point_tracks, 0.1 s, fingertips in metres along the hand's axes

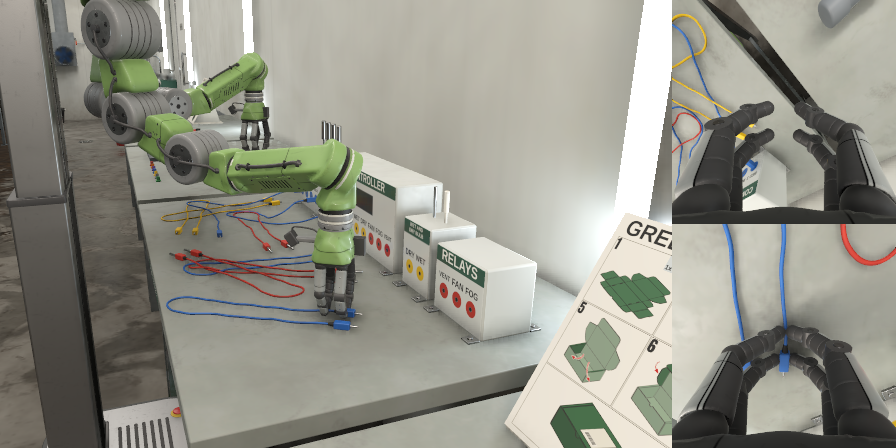R -2 148 1031, 0 96 29, 23 -28 93, 0, tips 18 -5 147, 18 10 147, -18 13 146, -18 -13 146. L -257 -241 1869, 0 96 28, 36 -27 89, 22, tips 18 19 147, 18 -19 147, -18 -19 147, -18 19 147. Base. Camera 454, 0 -96 -29
0: (334.3, 242.1, 0.997)
1: (332.6, 308.5, 1.022)
2: (335.2, 303.8, 1.041)
3 thumb: (0.018, -0.005, 0.147)
4 index: (0.018, 0.010, 0.147)
5 middle: (-0.018, 0.013, 0.146)
6 ring: (-0.018, -0.013, 0.146)
10: (253.6, 110.2, 1.835)
11: (258.2, 147.1, 1.888)
12: (251.9, 149.0, 1.850)
13 thumb: (0.018, 0.019, 0.147)
14 index: (0.018, -0.019, 0.147)
15 middle: (-0.018, -0.019, 0.147)
16 ring: (-0.018, 0.019, 0.147)
base: (0.000, 0.000, 0.000)

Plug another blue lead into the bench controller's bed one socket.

0: (334.4, 239.8, 0.996)
1: (332.8, 306.3, 1.021)
2: (335.4, 301.7, 1.040)
3 thumb: (0.018, 0.018, 0.134)
4 index: (0.018, -0.022, 0.129)
5 middle: (-0.018, -0.017, 0.130)
6 ring: (-0.018, 0.016, 0.131)
10: (253.7, 110.2, 1.835)
11: (258.2, 147.1, 1.887)
12: (252.0, 149.0, 1.850)
